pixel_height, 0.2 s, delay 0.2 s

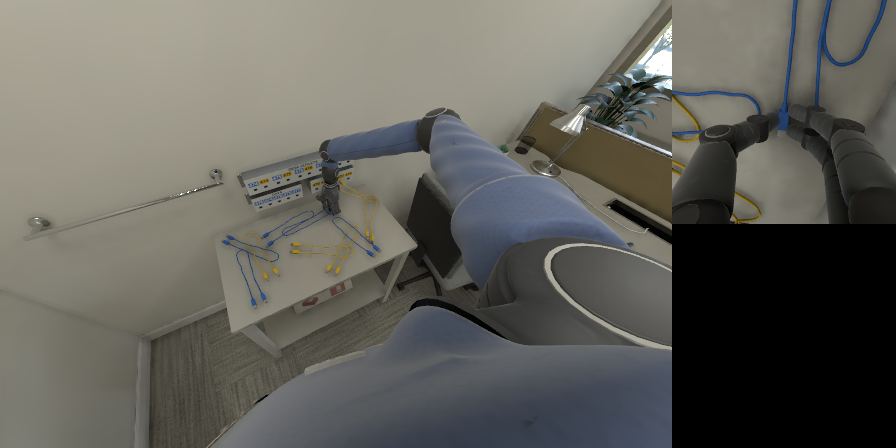R -26 885 798, 0 100 0, -59 0 81, 10, tips 0 -18 176, 15 15 178, -15 14 177. Base. Head -27 51. Camera 910, 0 78 62, 100 0 0

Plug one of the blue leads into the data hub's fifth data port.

R330204075500500500490t500515493i500487495m500488495 B500500500
